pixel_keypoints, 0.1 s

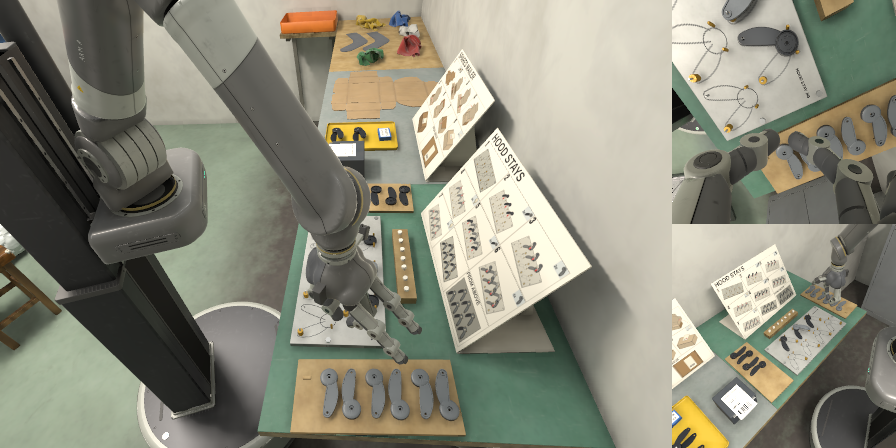R 16 170 654, 8 73 68, 85 30 -43, 8, tips 0 -17 176, 30 125 157, 0 15 178, -30 125 156. Base. Camera 1485, -6 -73 -68

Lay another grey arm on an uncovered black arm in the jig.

R496615441492670447510677450t500500500i500500500m500500500r500500500 B500500500
